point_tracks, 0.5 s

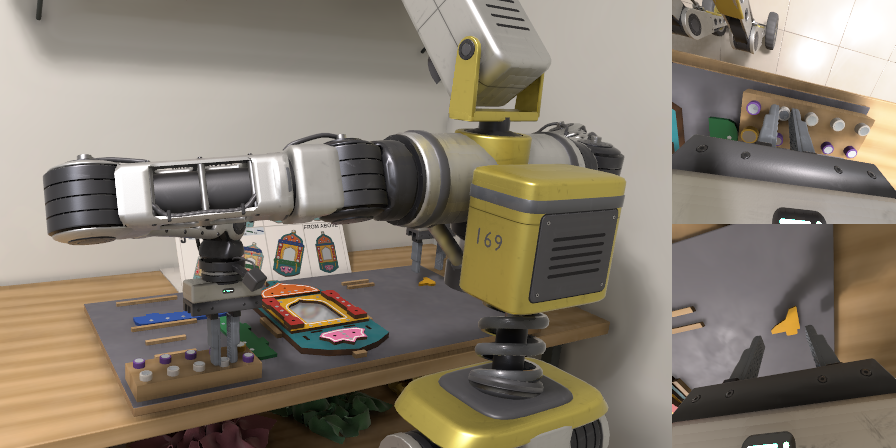R 215 98 1499, -7 97 24, 86 -6 50, 58. L -174 203 991, 0 99 12, -86 6 -50, 16. Base. Camera 509, 7 -97 -25
0: (432.2, 215.0, 1.470)
1: (413.3, 266.3, 1.479)
2: (439.5, 263.1, 1.518)
10: (221.5, 278.0, 0.977)
11: (211.9, 355.9, 0.982)
12: (233.9, 352.2, 1.000)
base: (0.000, 0.000, 0.000)

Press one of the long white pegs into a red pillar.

0: (432.1, 215.0, 1.469)
1: (413.2, 266.2, 1.479)
2: (439.4, 263.1, 1.518)
10: (224.0, 246.8, 0.973)
11: (219.1, 324.5, 0.982)
12: (231.4, 322.7, 0.992)
